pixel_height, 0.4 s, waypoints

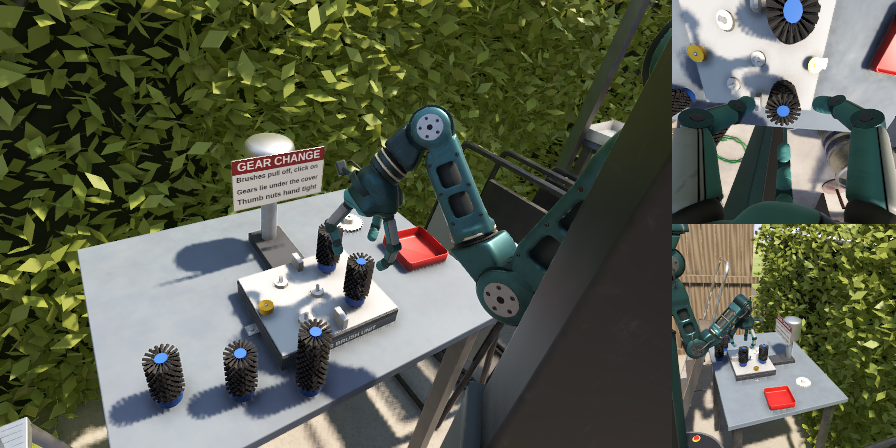R 96 446 576, 0 100 0, 99 0 12, 76, tips 0 -46 152, 40 23 153, -40 23 152. Base. Camera 624, 6 57 82, 100 -10 0

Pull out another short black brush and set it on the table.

R362252166500498500497t500503500i498499500m502499500 B500500500
